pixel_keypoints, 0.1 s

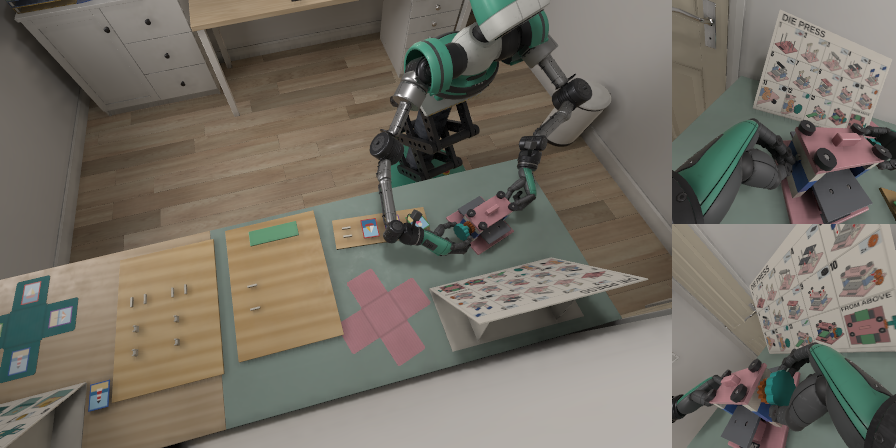R 398 27 1017, 84 -35 42, 52 76 -39, 48, tips 12 14 124, 23 76 125, 5 77 125, -10 43 56, -22 42 51. L 569 -61 1073, -67 65 35, -54 -76 37, 0, tips 13 -41 123, 23 -47 124, 6 -52 125, -10 -41 60, -21 -40 55. Base. Camera 1021, -4 -43 -90

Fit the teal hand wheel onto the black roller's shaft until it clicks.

R599531503620500500631518506t506539489i499480495m501480495r500500500l501499501 L695434500661467500665474500t500497499i502496502m500500500r500500500l500500500 B500500500
